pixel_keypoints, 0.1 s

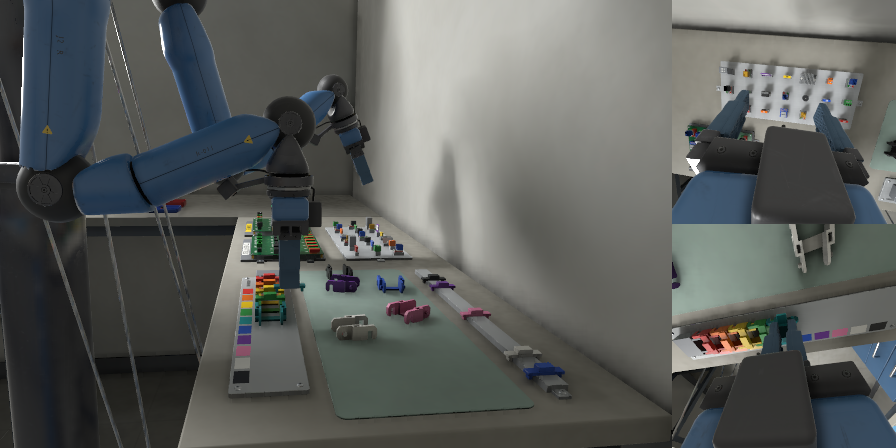R -69 80 749, -1 99 17, 14 17 -98, 12. L 72 -129 1308, 36 87 33, 7 33 -94, 94. Base. Camera 278, 2 -98 -17

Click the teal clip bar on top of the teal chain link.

R437468503438584495438590511 L510359500 B500500500
